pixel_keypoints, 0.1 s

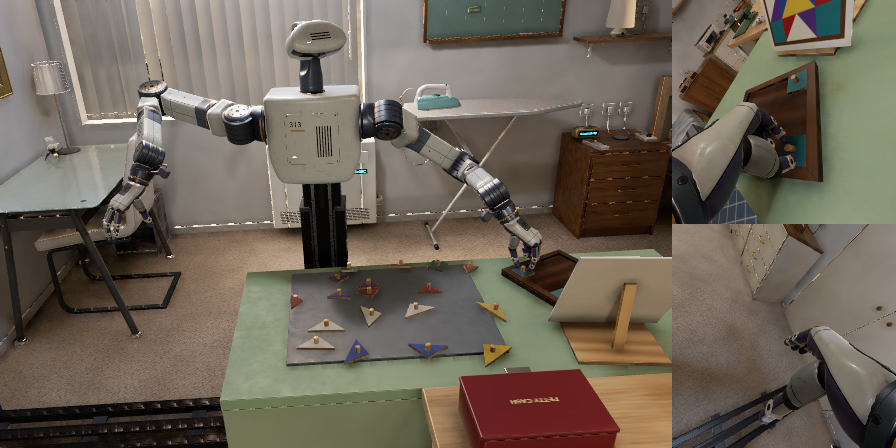R -589 19 1609, 4 91 42, -67 33 -66, 96, tips 15 -12 123, 21 106 124, 4 106 125, -13 107 122, -28 104 102. L 534 118 1586, 7 91 40, -81 -19 56, 9, tips 15 -30 124, 15 -64 126, 7 -44 70, -10 -40 63, -21 -39 57. Base. Camera 1684, -4 -91 -42

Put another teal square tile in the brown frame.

R288451500 L688500498682556497689559500t500499500i500500500m500500502r500500502l500500502 B500500500
